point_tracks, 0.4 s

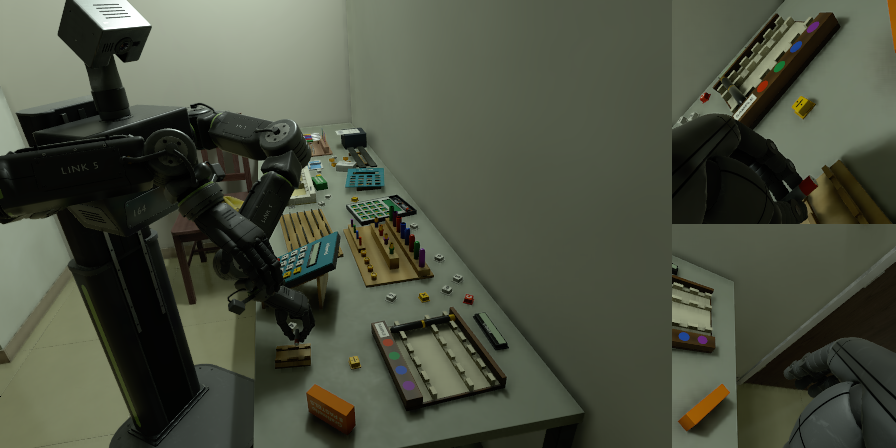R -128 76 644, 6 89 45, 89 15 -42, 81, tips 13 -10 103, 18 89 104, 3 90 105, -11 90 102, -24 88 86. L -81 227 875, 6 89 46, -100 7 1, 5, tips 13 -31 104, 20 -50 105, 5 -49 105, -8 -33 49, -18 -34 44. Base. Camera 640, -7 -89 -45
0: (236.4, 200.6, 0.589)
1: (223.5, 267.0, 0.665)
2: (278.0, 280.5, 0.623)
3: (0.013, -0.010, 0.103)
4: (0.018, 0.089, 0.104)
5: (0.003, 0.090, 0.105)
6: (-0.011, 0.090, 0.102)
7: (-0.024, 0.088, 0.086)
10: (288.9, 286.1, 0.821)
11: (289.1, 334.8, 0.876)
12: (301.6, 334.0, 0.875)
13: (0.013, -0.031, 0.104)
14: (0.020, -0.050, 0.105)
15: (0.005, -0.049, 0.105)
16: (-0.008, -0.033, 0.049)
17: (-0.018, -0.034, 0.044)
base: (0.000, 0.000, 0.000)

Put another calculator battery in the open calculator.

0: (237.0, 200.2, 0.589)
1: (224.0, 266.7, 0.665)
2: (278.5, 280.1, 0.623)
10: (335.8, 253.7, 0.842)
11: (334.4, 303.2, 0.897)
12: (343.9, 302.4, 0.897)
13: (0.013, -0.039, 0.101)
14: (0.019, -0.045, 0.104)
15: (0.005, -0.044, 0.103)
16: (-0.008, -0.034, 0.048)
